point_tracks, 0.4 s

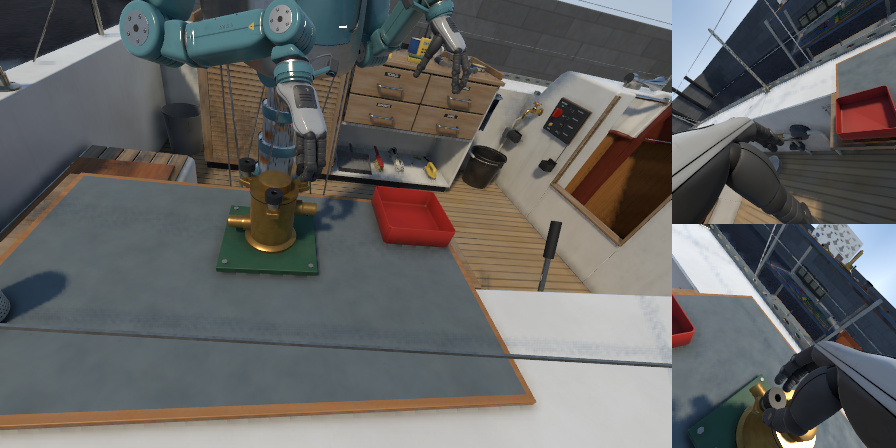R -57 -102 564, -18 76 63, 36 64 -68, 33, tips 15 23 125, 24 71 125, 7 71 125. L 258 -369 804, -19 75 63, -73 -54 43, 96, tips 15 12 123, 21 -106 124, 4 -106 125. Base. Camera 464, 19 -75 -63
0: (312.2, 99.8, 0.489)
1: (299.2, 159.1, 0.582)
2: (307.8, 174.6, 0.546)
3: (0.015, 0.023, 0.125)
4: (0.024, 0.071, 0.125)
5: (0.007, 0.071, 0.125)
10: (455.4, 25.9, 0.729)
11: (416.4, 72.2, 0.829)
12: (455.5, 87.5, 0.780)
13: (0.015, 0.012, 0.123)
14: (0.021, -0.106, 0.124)
15: (0.004, -0.106, 0.125)
base: (0.000, 0.000, 0.000)

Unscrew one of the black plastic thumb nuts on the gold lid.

0: (313.6, 99.4, 0.492)
1: (302.9, 159.8, 0.583)
2: (304.9, 172.6, 0.549)
3: (0.015, 0.024, 0.125)
4: (0.024, 0.064, 0.125)
5: (0.007, 0.064, 0.125)
10: (455.4, 25.9, 0.729)
11: (416.5, 72.2, 0.829)
12: (455.5, 87.5, 0.780)
